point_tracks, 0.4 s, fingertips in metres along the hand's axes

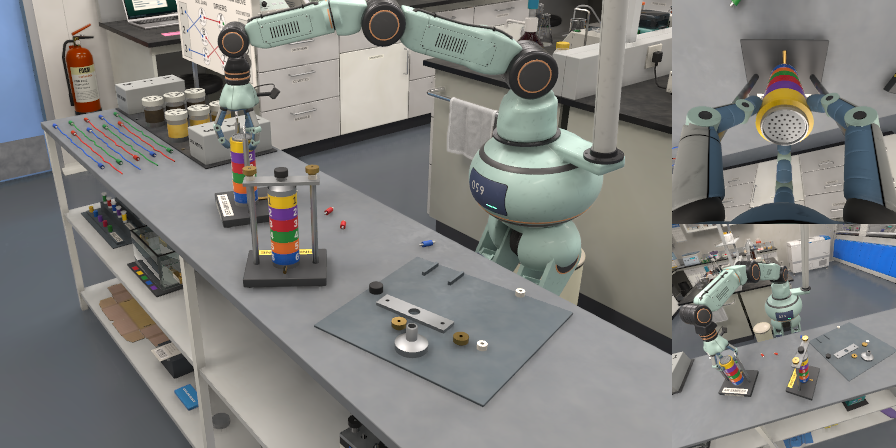R -234 -206 1780, 1 90 44, -24 43 -87, 55, tips 0 -35 146, 32 18 147, -30 18 146. Base. Camera 783, -2 -90 -44
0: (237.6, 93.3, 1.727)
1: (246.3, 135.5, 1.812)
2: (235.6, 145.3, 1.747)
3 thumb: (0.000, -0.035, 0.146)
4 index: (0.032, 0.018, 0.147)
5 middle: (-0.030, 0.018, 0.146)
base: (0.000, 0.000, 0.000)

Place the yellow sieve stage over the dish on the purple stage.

0: (237.6, 93.2, 1.727)
1: (247.0, 134.8, 1.816)
2: (234.9, 145.9, 1.743)
3 thumb: (0.000, -0.041, 0.146)
4 index: (0.036, 0.020, 0.147)
5 middle: (-0.036, 0.021, 0.146)
